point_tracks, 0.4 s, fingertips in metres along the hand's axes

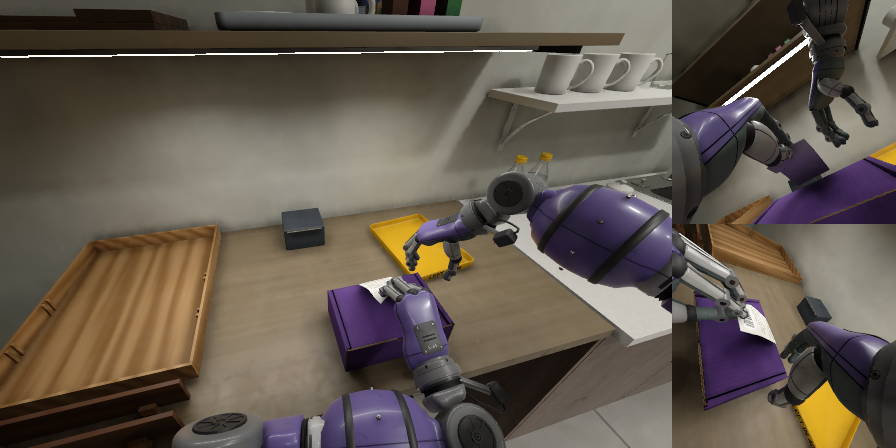R 199 96 571, 4 84 55, -86 -25 45, 56, tips 15 12 124, 21 82 126, 4 83 125, -12 83 122. L 114 123 496, -23 -19 95, 13 97 22, 0, tips 15 -40 124, 22 -50 125, 4 -51 125, -12 -47 122. Base. Camera 532, 0 -82 -57
0: (438.2, 220.6, 0.506)
1: (447.5, 274.1, 0.554)
2: (411.1, 262.6, 0.588)
3 thumb: (0.015, 0.012, 0.124)
4 index: (0.021, 0.082, 0.126)
5 middle: (0.004, 0.083, 0.125)
6 ring: (-0.012, 0.083, 0.122)
10: (435.3, 325.7, 0.381)
11: (397.3, 294.6, 0.498)
12: (396.5, 284.7, 0.494)
13 thumb: (0.015, -0.040, 0.124)
14 index: (0.022, -0.050, 0.125)
15 middle: (0.004, -0.051, 0.125)
16 ring: (-0.012, -0.047, 0.122)
base: (0.000, 0.000, 0.000)

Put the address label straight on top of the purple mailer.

0: (436.7, 223.1, 0.505)
1: (446.2, 276.6, 0.553)
2: (409.7, 264.8, 0.587)
3 thumb: (0.015, 0.011, 0.124)
5 middle: (0.004, 0.083, 0.126)
6 ring: (-0.012, 0.083, 0.121)
10: (436.5, 341.1, 0.385)
11: (399.3, 314.0, 0.502)
12: (397.9, 303.8, 0.500)
13 thumb: (0.017, -0.059, 0.116)
14 index: (0.020, -0.037, 0.119)
15 middle: (0.005, -0.043, 0.121)
16 ring: (-0.012, -0.046, 0.122)
